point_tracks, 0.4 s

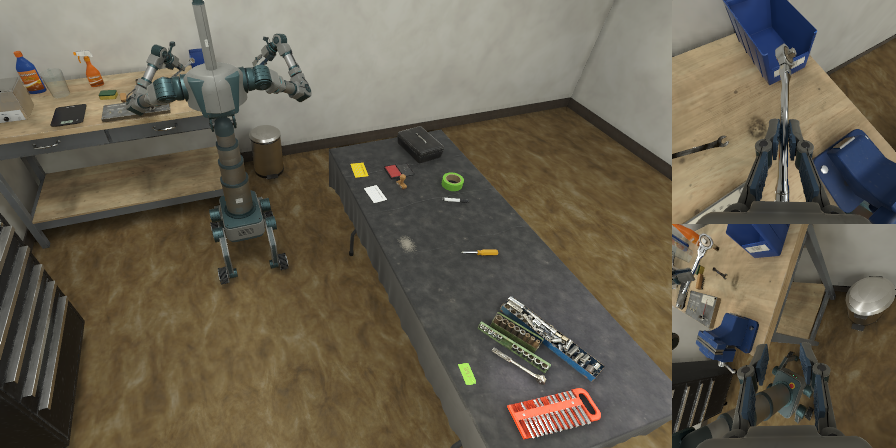R -474 -970 2490, -69 40 60, 64 -4 77, 40. L -928 -936 2461, 18 2 98, 96 20 -18, 11. Base. Camera 1427, 1 -71 -71
0: (268.7, 50.3, 2.418)
1: (253.0, 62.0, 2.467)
2: (260.8, 64.5, 2.513)
10: (168.8, 58.7, 2.343)
11: (182.7, 67.4, 2.458)
12: (178.1, 66.7, 2.464)
base: (0.000, 0.000, 0.000)

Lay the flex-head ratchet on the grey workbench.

0: (268.7, 50.3, 2.417)
1: (253.0, 61.9, 2.466)
2: (260.8, 64.5, 2.512)
10: (174.3, 71.8, 2.402)
11: (186.9, 79.6, 2.518)
12: (184.0, 79.1, 2.521)
